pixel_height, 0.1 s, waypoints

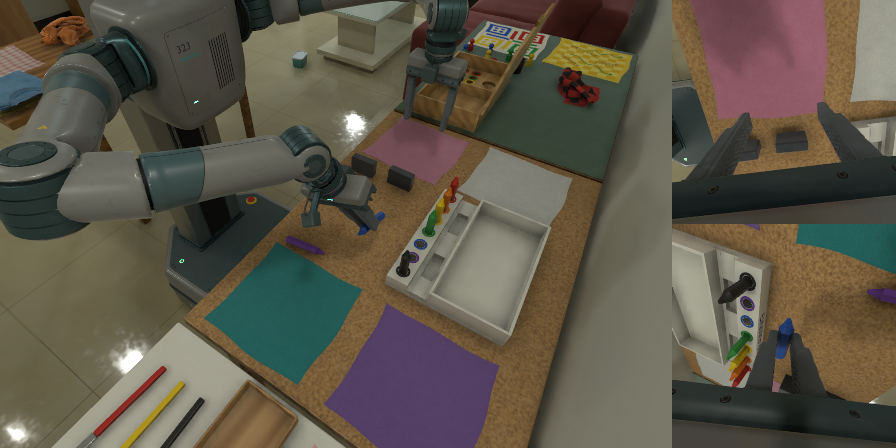R 69 594 519, 46 86 21, -81 32 48, 18. L 236 562 850, 0 100 0, 84 0 -54, 89. Base. Camera 711, 0 76 66, 100 0 0

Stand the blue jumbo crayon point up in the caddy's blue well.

R370218129488490499493 L424119148500500500500 B500500500
